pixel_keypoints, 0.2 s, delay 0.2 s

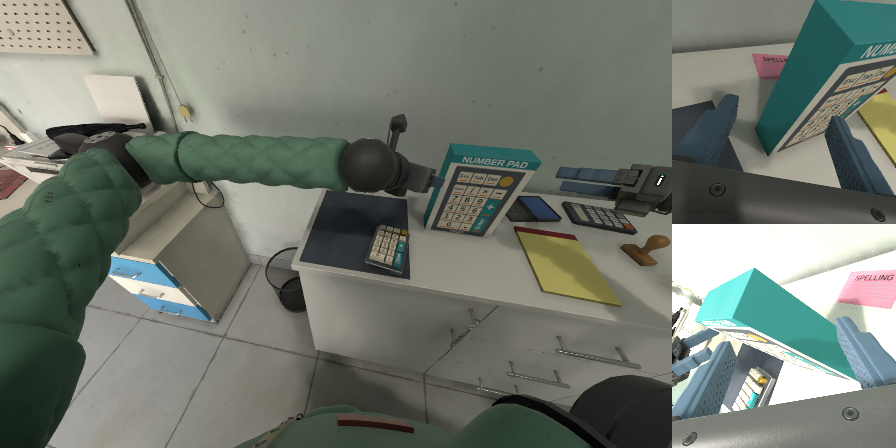R 473 -89 458, -59 -30 75, 74 17 65, 82. L 198 -108 512, 71 -7 70, 66 42 -62, 72. Camera 467, 0 -71 -70

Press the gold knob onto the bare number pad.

R881426380782385378771433426 L536379410595404403547386445
